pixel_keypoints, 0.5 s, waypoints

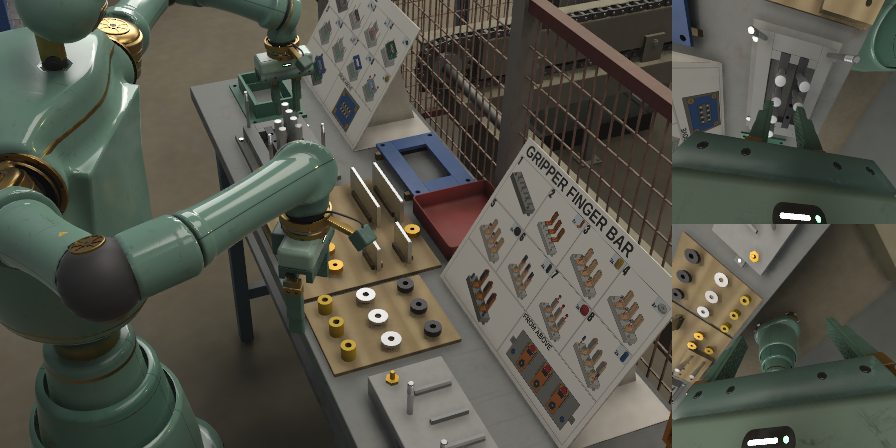R -37 100 1220, 2 80 61, -26 59 -77, 110. L -101 -244 1817, 4 80 60, -94 23 -24, 30. Base. Camera 1041, -2 -79 -61

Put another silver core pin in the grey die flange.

R470503500 L459313411451400414476392414 B500500500
